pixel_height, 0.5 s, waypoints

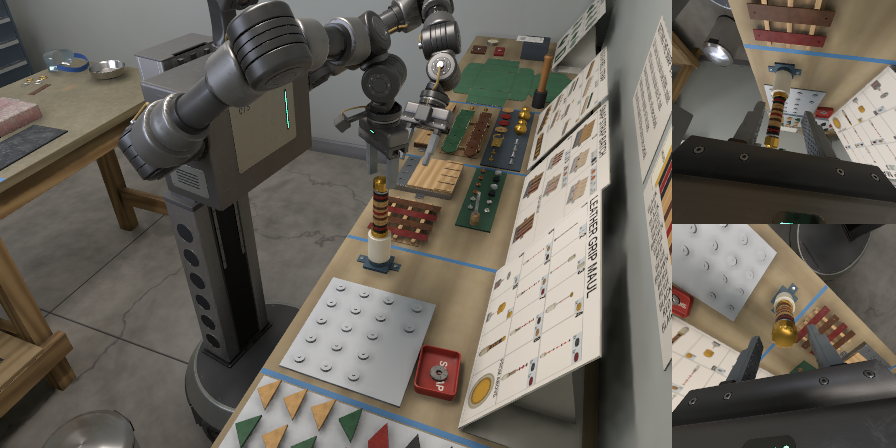R 81 548 900, 0 100 0, -49 0 87, 60. L 168 582 1034, -35 77 -54, 84 0 -54, 50. Base. Camera 787, -2 60 80, 100 3 0

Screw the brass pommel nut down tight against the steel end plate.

R355162294500500500500 L413156205500500500500 B500500500
